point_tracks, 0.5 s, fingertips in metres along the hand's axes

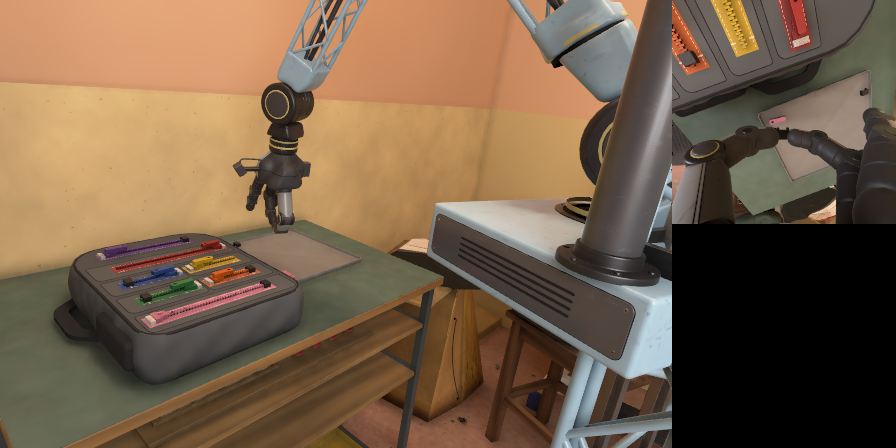R -138 3 1017, -15 89 43, -39 -45 80, 9, tips 0 -18 158, 30 108 170, 0 14 161, -30 115 165. Base. Camera 1184, 9 -95 -30
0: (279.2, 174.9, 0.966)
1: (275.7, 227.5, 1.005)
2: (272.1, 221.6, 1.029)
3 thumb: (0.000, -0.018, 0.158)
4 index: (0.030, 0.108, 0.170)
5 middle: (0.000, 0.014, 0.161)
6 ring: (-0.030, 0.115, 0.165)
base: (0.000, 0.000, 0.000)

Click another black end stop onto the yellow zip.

0: (238.4, 183.9, 0.885)
1: (234.4, 239.8, 0.927)
2: (229.2, 235.5, 0.939)
3 thumb: (0.000, -0.016, 0.157)
5 middle: (0.000, 0.009, 0.158)
6 ring: (-0.030, 0.115, 0.166)
